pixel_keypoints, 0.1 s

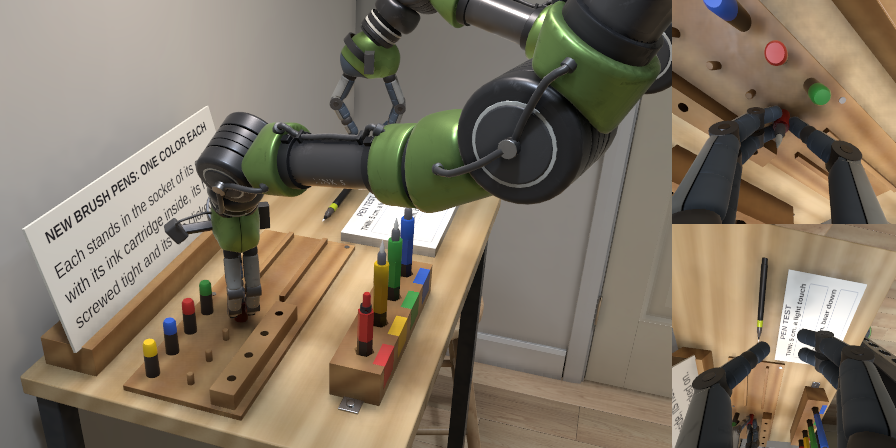R 51 -152 1231, -1 88 47, 100 5 -7, 30, tips 0 -24 145, 12 23 147, -12 23 146. L -123 98 997, 0 90 44, -27 -43 86, 6, tips 0 12 145, 12 -11 147, -12 -11 147. Base. Camera 585, 1 -88 -47

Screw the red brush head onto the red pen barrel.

R533245500514355500549357500t500500500i500501500m500500500 L399483498402603496406615501t500491497i500506497m500508497 B500500500
